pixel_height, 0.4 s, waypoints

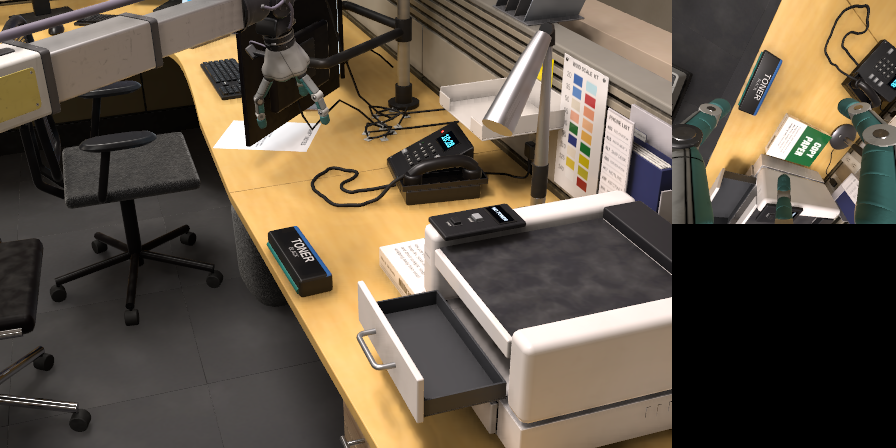R -104 647 1698, 14 97 19, 93 -20 32, 132, tips 0 -74 147, 64 37 147, -64 37 147. Camera 1019, -2 47 88, 100 4 0

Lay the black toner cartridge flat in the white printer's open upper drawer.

R298157264500500500501t500500501i500500500m500500500
